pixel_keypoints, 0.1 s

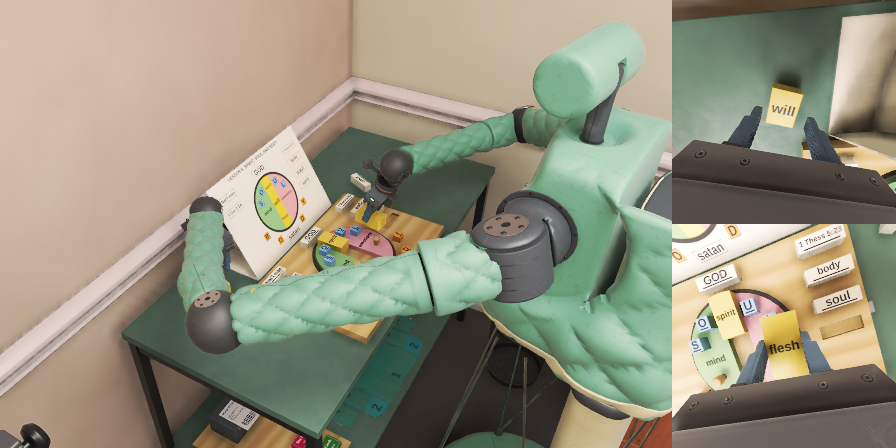R 104 -32 1833, -28 61 74, 59 -50 63, 45. L -332 135 1709, 0 78 62, 73 -42 53, 59. Base. Camera 1236, 0 -78 -62

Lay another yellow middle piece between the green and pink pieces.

R551461473532510475541495473 L375522500 B500500500
